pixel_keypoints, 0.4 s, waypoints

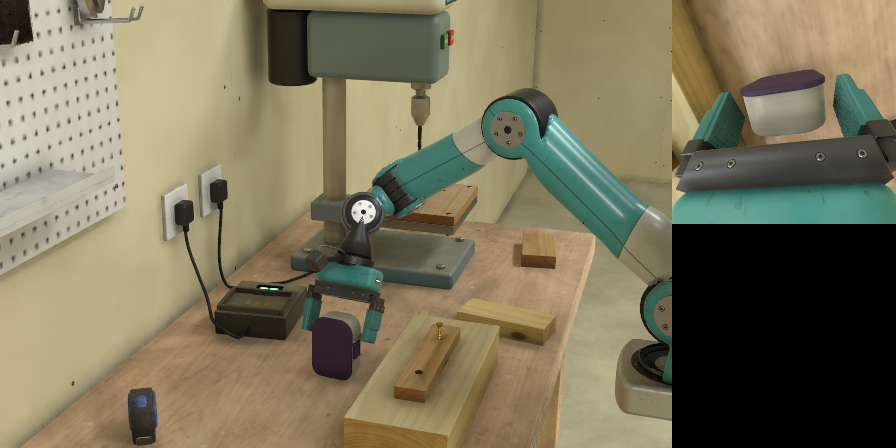R 5 168 1580, -20 97 -12, -90 -14 41, 94. Camera 741, 0 -95 -32

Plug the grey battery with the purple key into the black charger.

R500554464532670496469650496
